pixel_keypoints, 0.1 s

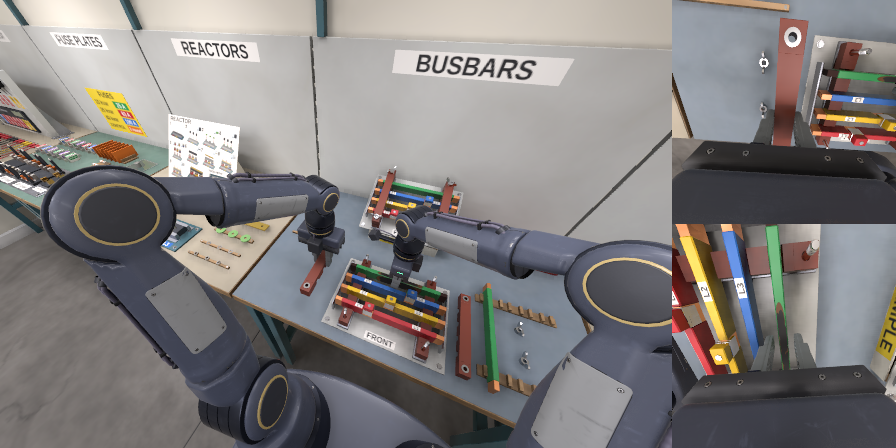R 176 160 651, 0 72 69, 39 -64 67, 28. L -37 99 629, 0 72 69, 92 27 -28, 26. Base. Camera 617, 0 -72 -69

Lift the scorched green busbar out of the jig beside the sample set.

R567544509556592508561573507 L484506499489553505483549494 B500500500
